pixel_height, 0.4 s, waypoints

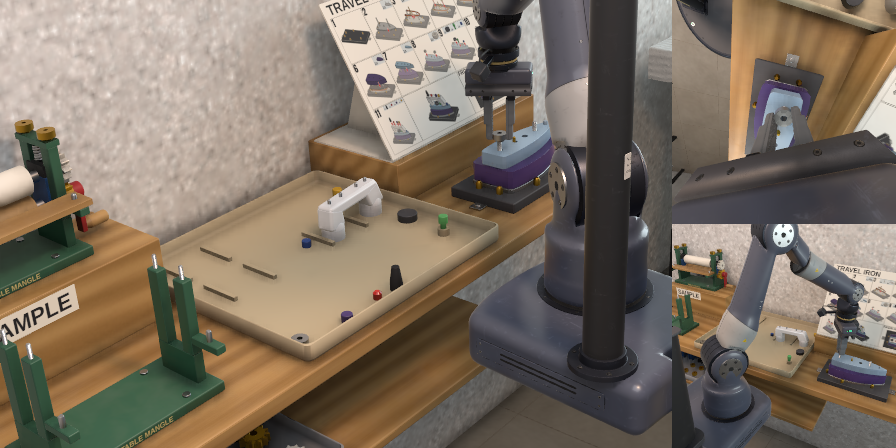R 231 729 1829, 0 100 0, -98 0 21, 23. Base. Camera 850, -3 44 90, 100 8 0

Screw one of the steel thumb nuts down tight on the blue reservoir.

R498139105500500500490 B500500500
